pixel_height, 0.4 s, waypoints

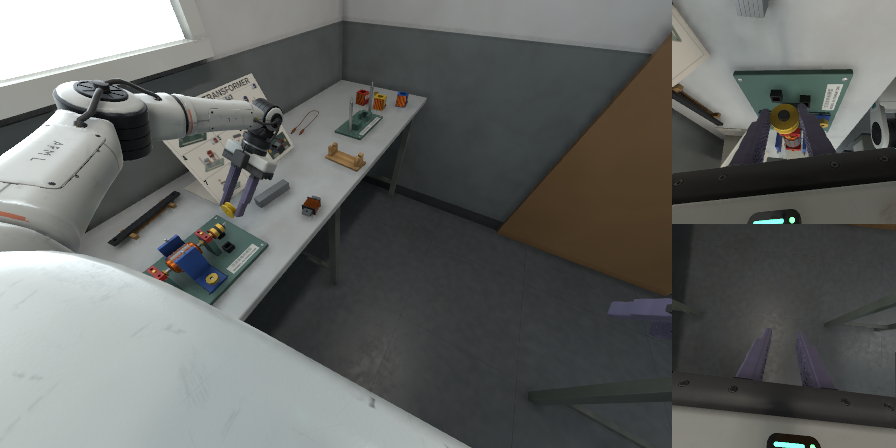R 461 352 107, 25 91 34, 82 0 -58, 38. L -286 443 432, -46 76 -45, 84 20 -51, 43. Base. Head 25 50. Camera 544, 0 77 64, 100 0 0

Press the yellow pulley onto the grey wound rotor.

R640319192500500500500 L233215071501500500481 B500500500
